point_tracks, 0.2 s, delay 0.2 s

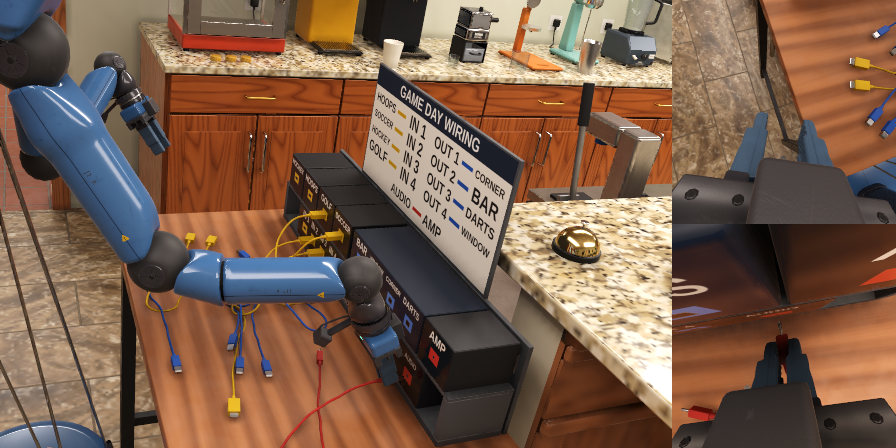R 90 265 1301, 24 79 56, 36 46 -81, 11. L -439 -194 1841, 47 82 32, -10 41 -91, 34. Base. Camera 1662, 14 -89 -44
0: (371.8, 324.4, 1.233)
1: (382.5, 367.5, 1.313)
2: (389.8, 378.4, 1.288)
10: (133.0, 103.6, 1.802)
11: (156.3, 148.9, 1.817)
12: (163.1, 142.1, 1.865)
base: (0.000, 0.000, 0.000)

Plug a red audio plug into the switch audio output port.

0: (375.5, 324.0, 1.238)
1: (387.3, 368.9, 1.313)
2: (392.0, 376.0, 1.296)
